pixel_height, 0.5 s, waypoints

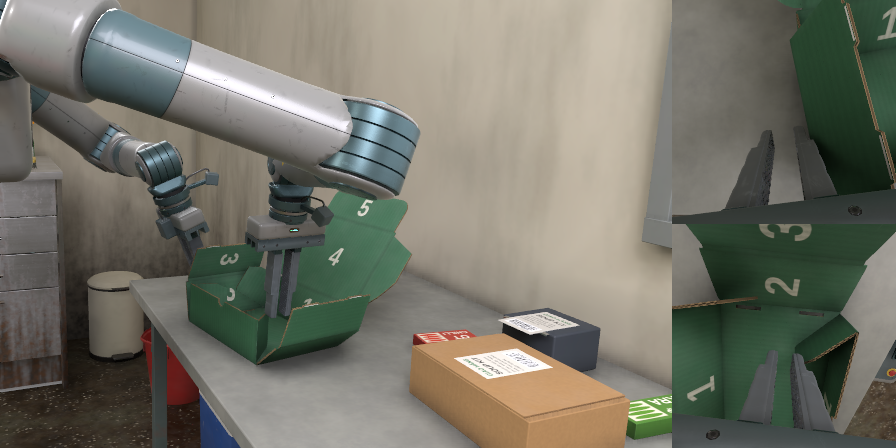R -85 361 1109, -8 99 12, -82 0 -57, 16. L -243 373 1292, 31 93 21, 57 0 -82, 24. Base. Camera 434, 1 19 98, 100 -4 0

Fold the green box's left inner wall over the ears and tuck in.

R277308071500500500501 L204290040500500501487 B500501500
